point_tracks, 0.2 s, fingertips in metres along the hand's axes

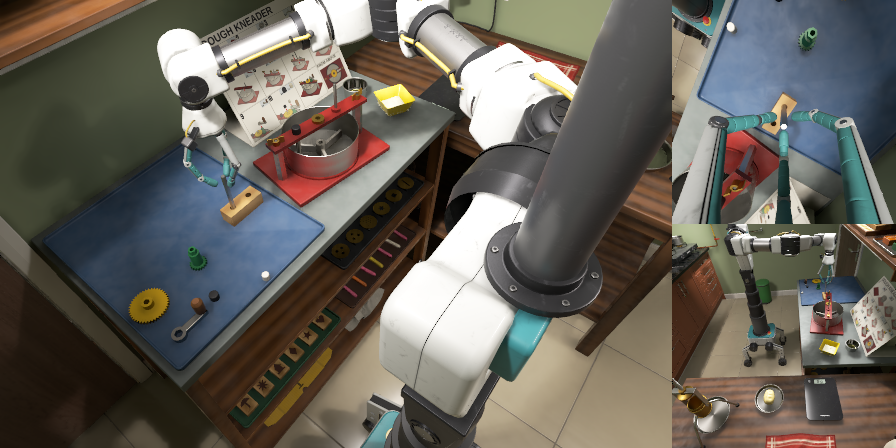R -248 -100 999, 4 63 77, -80 -44 41, 26, tips 0 -19 199, 17 10 200, -17 9 199. Base. Camera 1677, -5 -63 -78
0: (208.5, 135.3, 0.906)
1: (230.1, 182.0, 0.990)
2: (215.4, 173.7, 1.008)
3 thumb: (0.000, -0.019, 0.199)
4 index: (0.017, 0.010, 0.200)
5 middle: (-0.017, 0.009, 0.199)
base: (0.000, 0.000, 0.000)

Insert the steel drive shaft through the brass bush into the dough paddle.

0: (208.4, 135.2, 0.906)
1: (228.5, 181.1, 0.992)
2: (216.8, 174.5, 1.006)
3 thumb: (0.000, -0.015, 0.199)
4 index: (0.012, 0.007, 0.199)
5 middle: (-0.013, 0.007, 0.199)
